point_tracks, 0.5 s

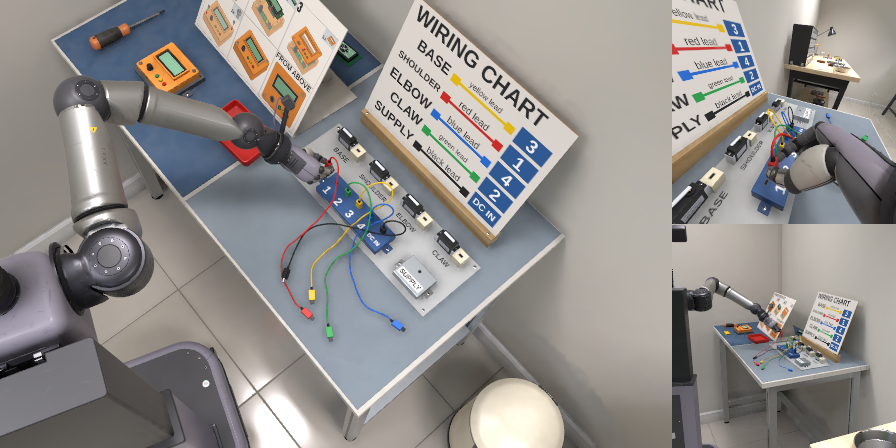R -19 -124 1350, 48 -6 88, 61 74 -29, 3, tips 12 28 104, 13 49 105, 6 38 53, -8 37 47. Base. Camera 1286, 2 -42 -91
0: (295.2, 162.3, 1.245)
1: (322.6, 159.8, 1.353)
2: (329.2, 167.6, 1.346)
3: (0.012, 0.028, 0.104)
4: (0.013, 0.049, 0.105)
5: (0.006, 0.038, 0.053)
6: (-0.008, 0.037, 0.047)
base: (0.000, 0.000, 0.000)

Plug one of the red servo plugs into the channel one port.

0: (304.5, 176.8, 1.283)
1: (331.2, 169.5, 1.389)
2: (337.4, 175.9, 1.383)
3: (0.013, 0.033, 0.103)
4: (0.014, 0.045, 0.103)
6: (-0.008, 0.036, 0.048)
